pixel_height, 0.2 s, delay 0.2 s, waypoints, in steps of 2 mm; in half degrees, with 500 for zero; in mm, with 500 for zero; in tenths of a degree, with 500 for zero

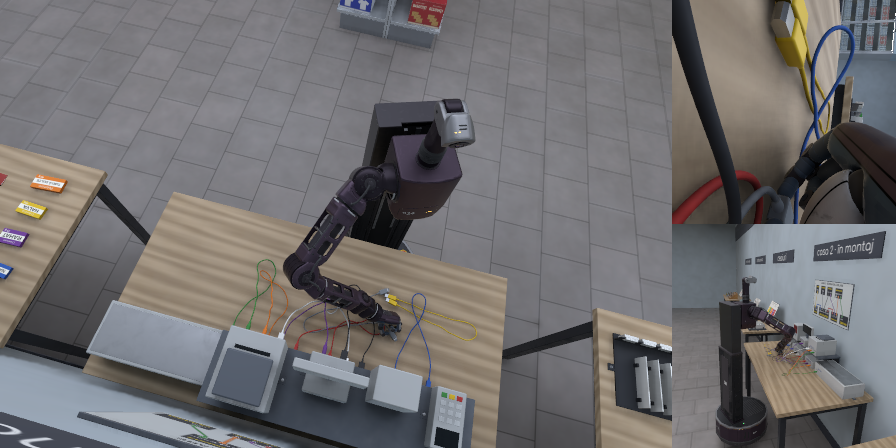R 280 1407 250, 25 70 -67, 94 0 34, 8, tips 14 22 92, 15 49 93, 6 36 60, -8 34 53, -18 33 48. Base. Camera 2210, 5 90 43, 100 -6 0

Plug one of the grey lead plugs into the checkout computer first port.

R391333402500500500492t501517491i503485488m500500499r500500500l500500500 B500500500
